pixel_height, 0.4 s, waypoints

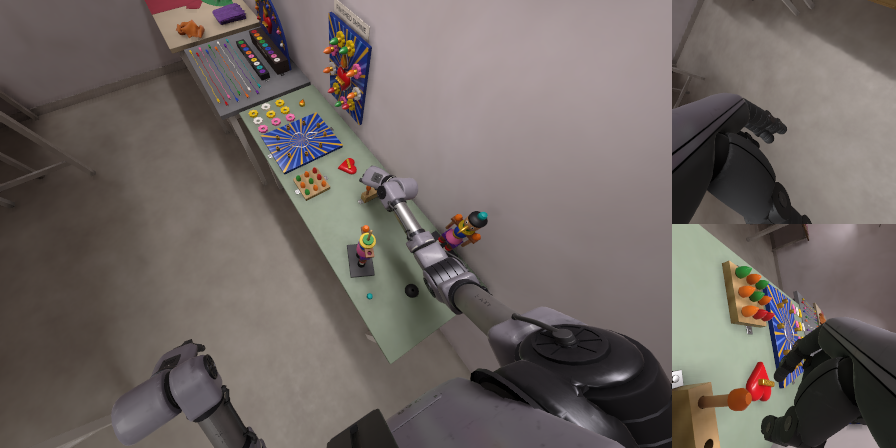R 145 789 550, 10 81 57, -92 -14 37, 21, tips 15 21 124, 23 71 125, 5 43 74, -11 40 66, -27 38 59. L -345 661 -111, -8 90 -43, 42 -36 -83, 96, tips 15 12 123, 26 -105 124, 5 -106 125, -16 -106 122, -40 -102 103. Base. Head -28 66. Camera 935, 0 91 41, 100 0 0

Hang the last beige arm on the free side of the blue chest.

R368186103500500500501t500500500i500500500m500500500r500500500l500500499 L197372274t500500500 B500500500
